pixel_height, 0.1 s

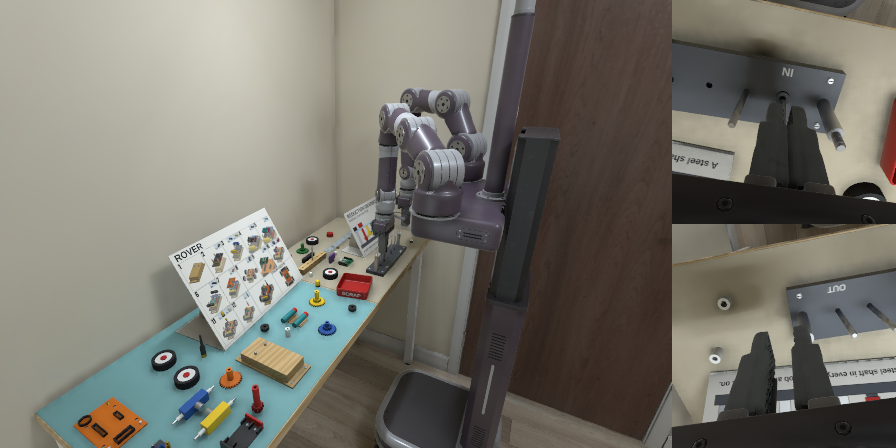R 295 559 1370, 0 100 0, -49 0 -87, 18. L 176 597 1190, 0 100 0, -50 -1 -87, 5. Base. Camera 684, 0 38 92, 100 1 0

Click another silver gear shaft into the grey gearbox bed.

R405221125 L382249084500500500495 B500500500
